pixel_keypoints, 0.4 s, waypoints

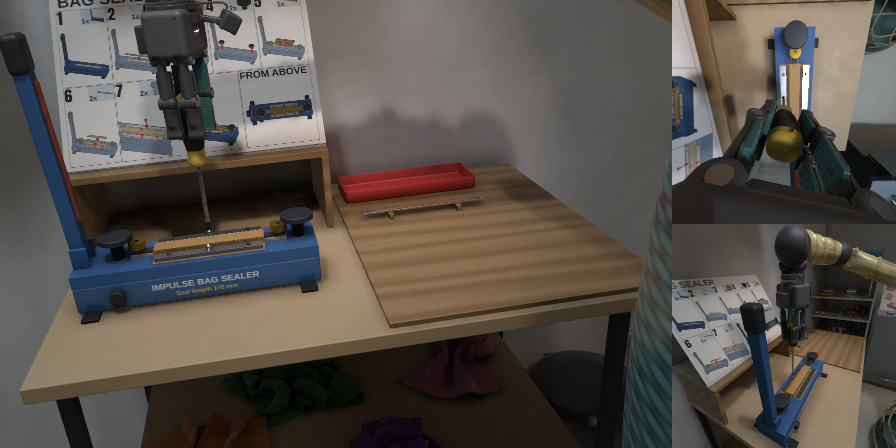R -198 -140 856, 7 91 41, -15 41 -90, 31. Base. Camera 435, -7 -92 -40

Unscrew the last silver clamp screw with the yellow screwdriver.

R338205499357339483352344515 B500500500
